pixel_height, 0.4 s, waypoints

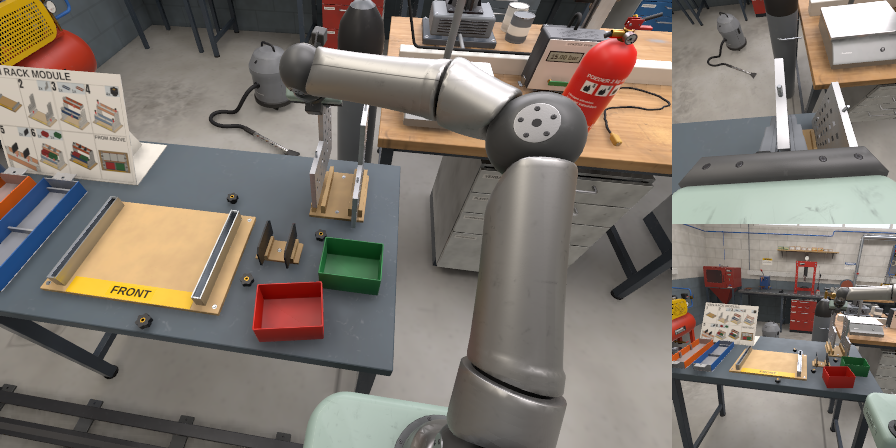R -31 418 698, 11 69 72, 99 0 -15, 12. Base. Camera 682, 0 78 62, 100 0 0

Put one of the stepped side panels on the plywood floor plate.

R321098272500500500488 B500500500
